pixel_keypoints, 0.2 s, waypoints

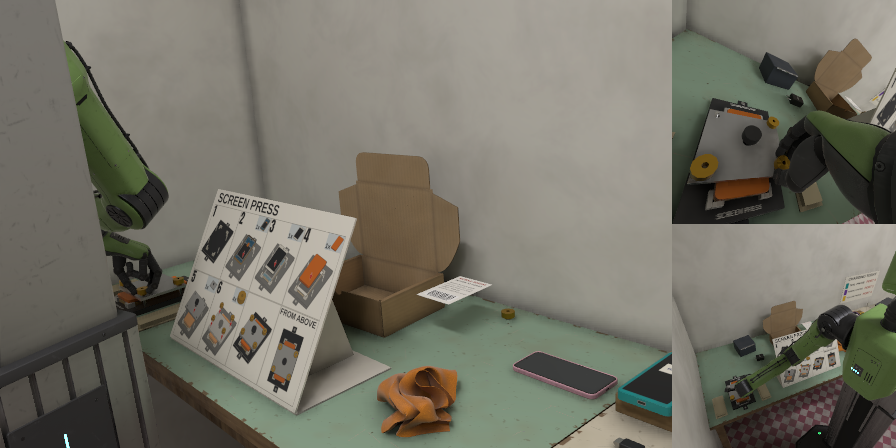R -419 137 1492, 16 95 28, 98 -19 7, 17, tips 15 32 123, 24 63 125, 6 65 125, -10 43 56. Base. Camera 528, -10 -96 -26

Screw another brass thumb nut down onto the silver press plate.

R292515500301595500311592499t502513496i499492498m500492498r500500500 B500500500
